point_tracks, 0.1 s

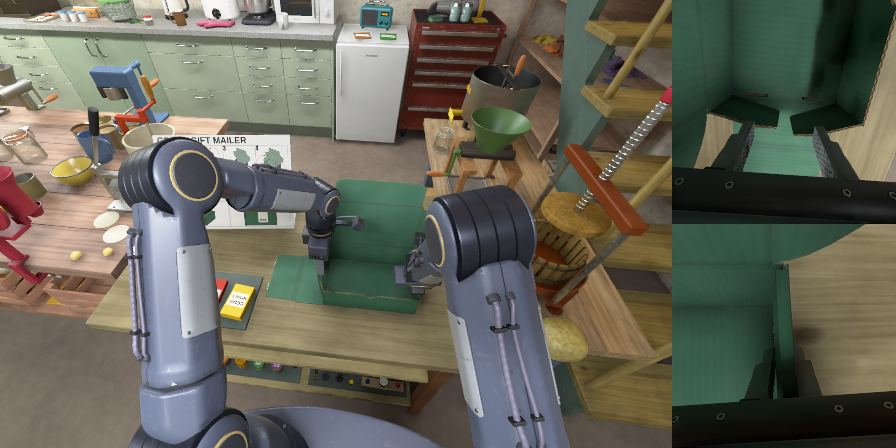R 219 157 838, 17 28 95, 99 -3 -17, 18. L -35 96 796, 0 69 73, -12 72 -68, 61. Base. Head 11 47. Camera 740, 0 -69 -73
0: (416.7, 273.9, 0.724)
1: (406.0, 278.8, 0.841)
2: (419.9, 278.8, 0.835)
10: (320.3, 228.6, 0.708)
11: (319.5, 271.4, 0.768)
12: (323.9, 247.0, 0.823)
base: (0.000, 0.000, 0.000)
head: (0.200, 0.812)

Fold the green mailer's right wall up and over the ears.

0: (418.0, 275.9, 0.726)
1: (404.9, 280.8, 0.844)
2: (424.4, 280.9, 0.834)
10: (322.5, 229.6, 0.711)
11: (321.5, 272.2, 0.771)
12: (325.8, 247.9, 0.826)
